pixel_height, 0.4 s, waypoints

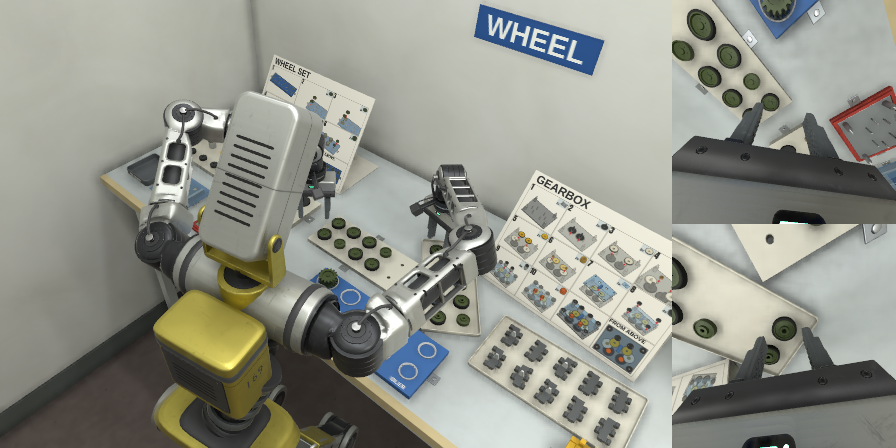R 276 993 1006, 0 100 0, -55 0 83, 49. L -54 923 1032, 1 100 0, -100 1 5, 56. Base. Camera 1045, 0 68 73, 100 0 0

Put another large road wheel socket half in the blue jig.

R437247021500500500500 L313212122500500500500 B500500500
